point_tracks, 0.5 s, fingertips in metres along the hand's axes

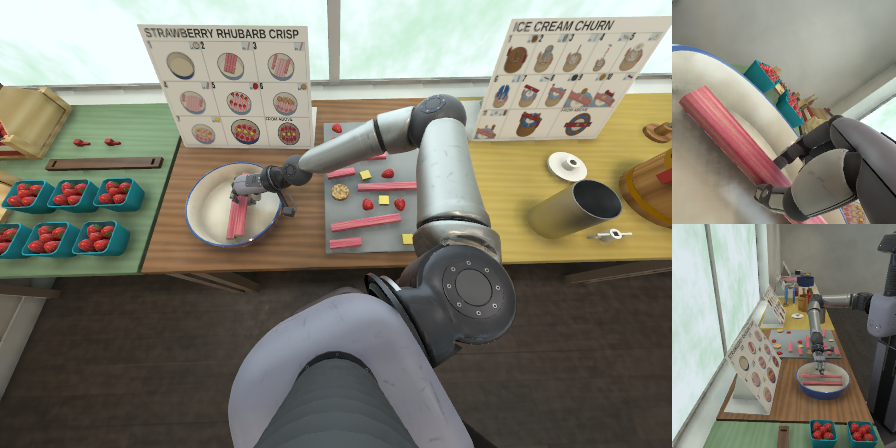R -253 -61 610, -46 36 81, -89 -13 -44, 11, tips 13 22 104, 13 53 105, 5 38 53, -8 35 47. Base. Head -26 67. Camera 581, 0 -39 -92
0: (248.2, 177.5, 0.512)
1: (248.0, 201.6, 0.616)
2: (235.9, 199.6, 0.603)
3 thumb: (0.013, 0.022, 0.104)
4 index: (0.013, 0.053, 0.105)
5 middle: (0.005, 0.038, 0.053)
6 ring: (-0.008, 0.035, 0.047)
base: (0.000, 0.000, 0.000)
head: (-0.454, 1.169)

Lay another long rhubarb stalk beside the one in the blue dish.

0: (250.4, 182.1, 0.528)
1: (247.7, 204.4, 0.630)
2: (240.1, 203.2, 0.621)
3 thumb: (0.014, 0.034, 0.101)
4 index: (0.015, 0.042, 0.102)
5 middle: (0.005, 0.037, 0.053)
6 ring: (-0.008, 0.035, 0.048)
head: (-0.454, 1.167)
